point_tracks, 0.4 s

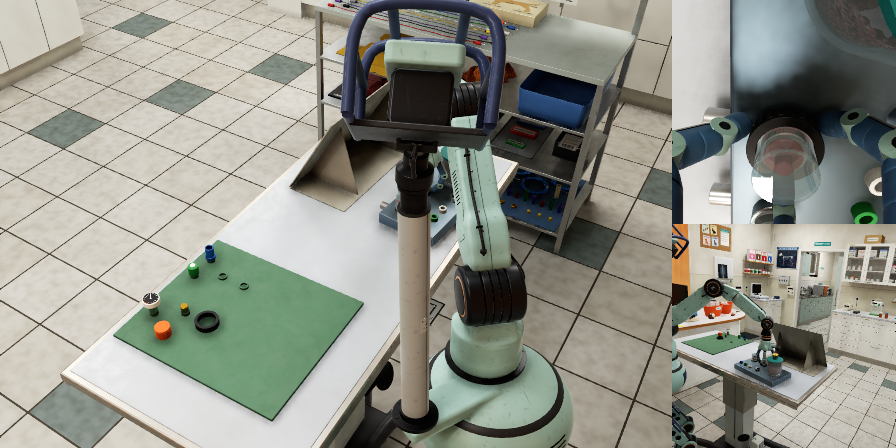R 234 -99 1935, 1 76 64, 50 56 -67, 56, tips 0 -35 146, 32 18 146, -32 18 147. Base. Camera 1225, 0 -76 -64
0: (423.2, 150.7, 1.857)
1: (412.2, 179.9, 1.960)
2: (428.2, 194.3, 1.910)
3: (0.000, -0.035, 0.146)
4: (0.032, 0.018, 0.146)
5: (-0.032, 0.018, 0.147)
base: (0.000, 0.000, 0.000)

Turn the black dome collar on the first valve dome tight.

0: (423.2, 150.6, 1.858)
1: (405.7, 185.5, 1.940)
2: (434.6, 188.5, 1.929)
3: (0.000, -0.038, 0.146)
4: (0.033, 0.019, 0.146)
5: (-0.032, 0.019, 0.146)
